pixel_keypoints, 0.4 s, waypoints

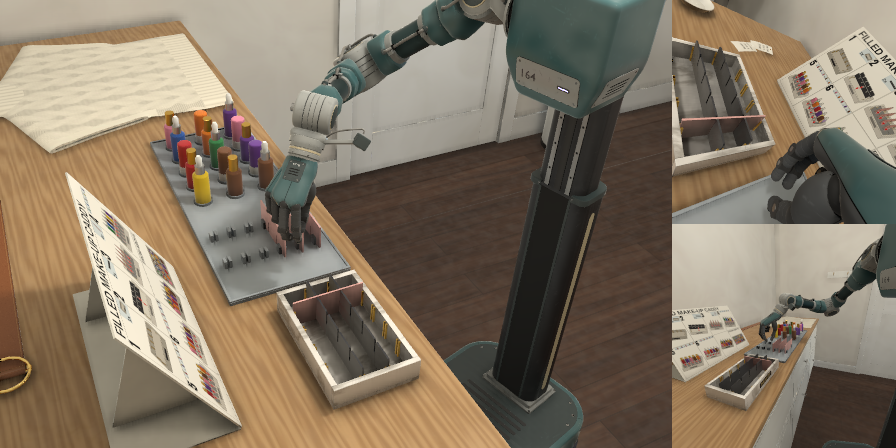R -72 13 1317, -3 81 58, -40 52 -75, 14, tips 15 32 124, 24 62 126, 6 61 125, -10 40 66, -21 39 59. Base. Camera 913, 2 -80 -60

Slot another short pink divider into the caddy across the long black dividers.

R444401539451475534439483543t500500500i500500500m500500500r500500500l501500500 B500500500
